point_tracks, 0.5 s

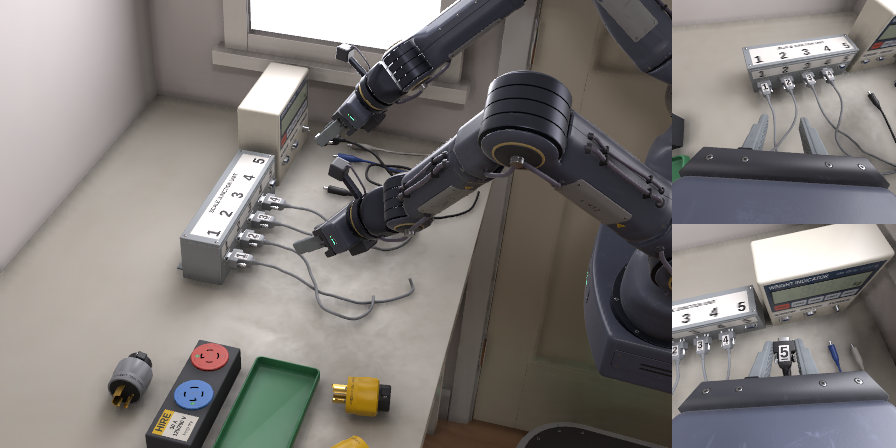R -15 -164 1765, -60 45 66, 40 -54 74, 31. L -37 23 1540, -62 24 74, 60 -47 65, 44. Camera 1058, 3 -80 -60
0: (367.9, 97.3, 1.686)
1: (320.7, 139.5, 1.746)
2: (332.1, 126.1, 1.784)
10: (360.2, 219.3, 1.451)
11: (323.7, 227.9, 1.561)
12: (298.8, 247.3, 1.520)

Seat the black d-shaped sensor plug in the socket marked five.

0: (346.6, 143.2, 1.687)
1: (295.1, 179.1, 1.740)
2: (301.3, 168.1, 1.769)
10: (359.9, 219.5, 1.451)
11: (323.4, 228.1, 1.561)
12: (298.5, 247.6, 1.520)
